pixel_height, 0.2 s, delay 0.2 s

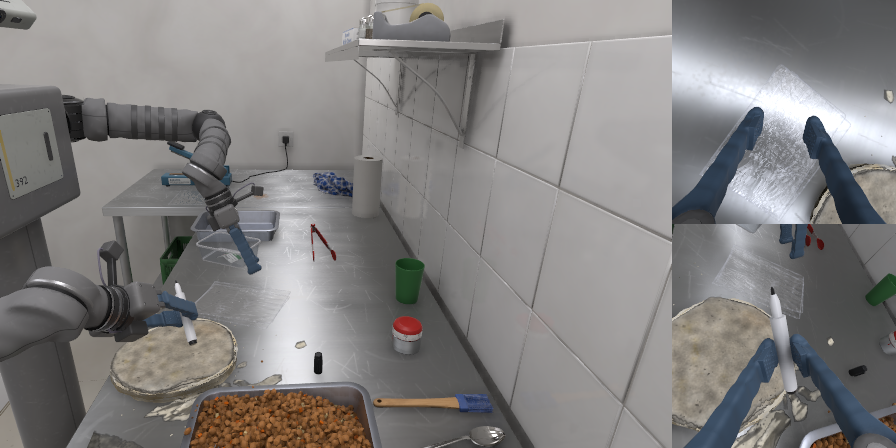R -264 428 653, 32 54 77, 85 -52 1, 14. L -196 466 947, 40 92 -2, 26 -13 -96, 47. Camera 565, 1 35 94, 100 -3 0

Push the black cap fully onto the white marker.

R182313138500500500486 L265283096504535480500
